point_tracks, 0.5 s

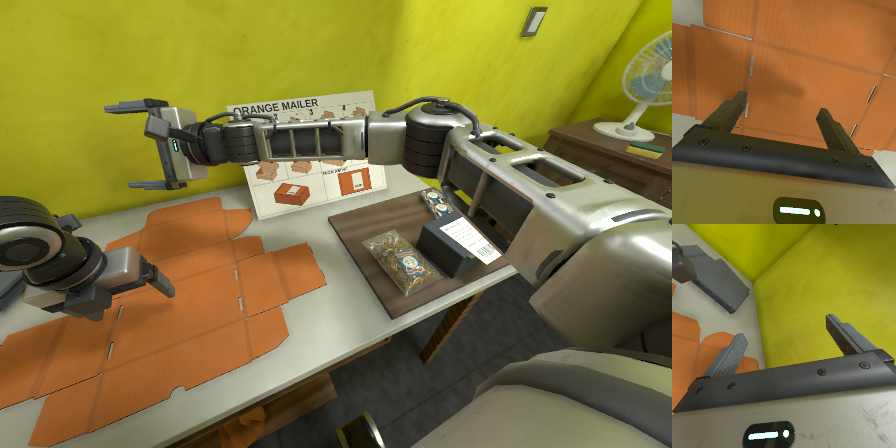R -354 -128 401, -99 1 11, -4 -95 -30, 110. L -352 135 409, -9 60 79, 91 -27 30, 98. Base. Head -26 42. Camera 440, 0 -74 -67
0: (193.0, 144.4, 0.388)
1: (138.9, 185.9, 0.420)
2: (114.9, 105.7, 0.381)
10: (78.7, 269.9, 0.314)
11: (170.8, 288.4, 0.427)
12: (91.0, 313.5, 0.391)
base: (0.000, 0.000, 0.000)
head: (-0.448, 0.733)

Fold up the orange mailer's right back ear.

0: (190.4, 183.5, 0.416)
1: (135.7, 218.5, 0.442)
2: (185.4, 178.1, 0.525)
10: (78.2, 269.6, 0.313)
11: (170.5, 288.2, 0.426)
12: (90.6, 313.3, 0.391)
